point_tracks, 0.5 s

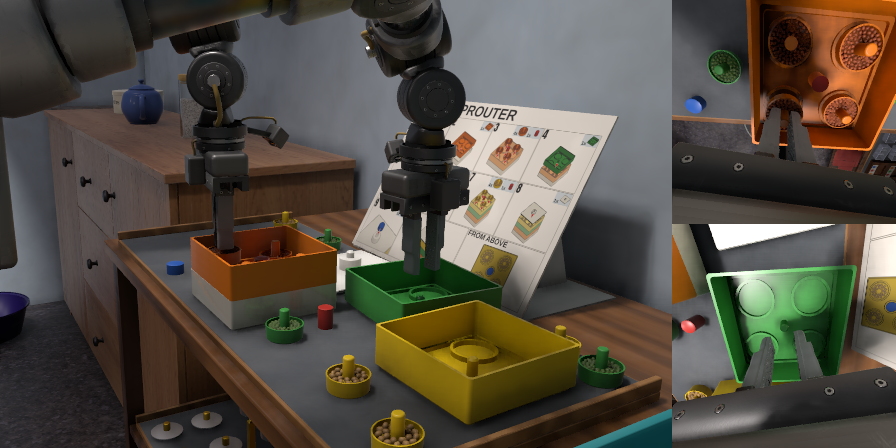R 111 49 868, -2 97 24, 81 -13 58, 25. L -151 19 907, -1 97 24, 37 23 -90, 10. Camera 341, 1 -97 -24
0: (425.7, 168.8, 0.839)
1: (408.1, 264.0, 0.855)
2: (433.9, 258.2, 0.882)
10: (219.6, 148.1, 0.877)
11: (225.0, 240.1, 0.893)
12: (220.1, 234.5, 0.920)

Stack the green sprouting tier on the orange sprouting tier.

0: (425.0, 191.0, 0.846)
1: (407.5, 285.1, 0.863)
2: (433.1, 278.7, 0.889)
10: (220.3, 155.1, 0.880)
11: (224.8, 245.7, 0.900)
12: (221.5, 241.8, 0.918)
